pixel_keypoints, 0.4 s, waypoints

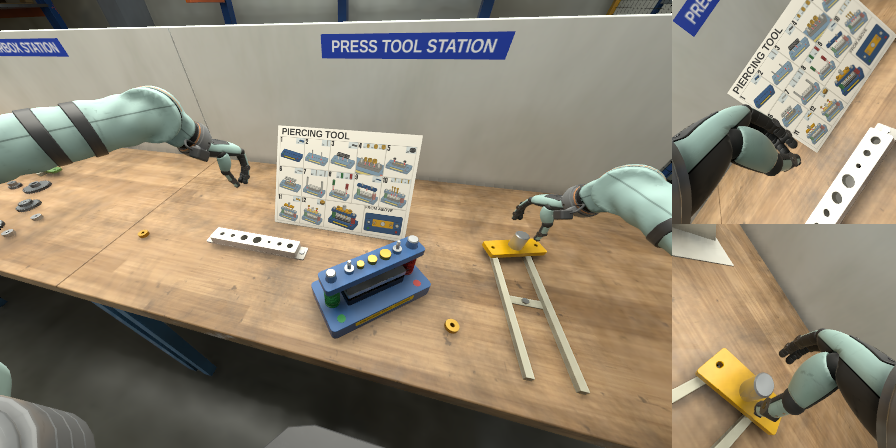R 477 5 585, 3 73 68, -4 -68 73, 62, tips 12 2 105, 20 77 106, 6 77 106. L -226 -101 551, 3 73 68, -48 61 -63, 5, tips 13 -30 105, 20 -48 105, 5 -48 105. Base. Camera 518, -3 -73 -68

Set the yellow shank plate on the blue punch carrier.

R701478587687549574667512576t500501500i500499500m500499500 L384358498398439494408430502t500501500i500499501m500500501 B500500500
